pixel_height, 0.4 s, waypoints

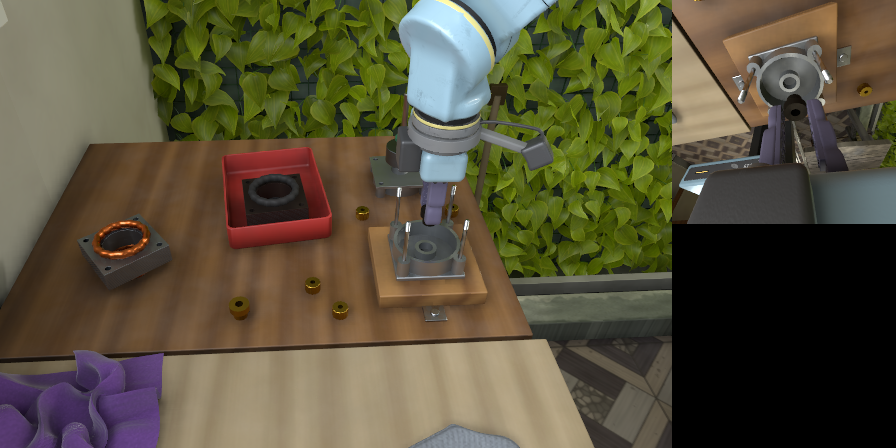R 106 368 475, 0 100 0, -2 0 100, 21. Camera 463, 0 63 77, 100 -1 0

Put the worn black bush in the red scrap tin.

R405146131500500500479
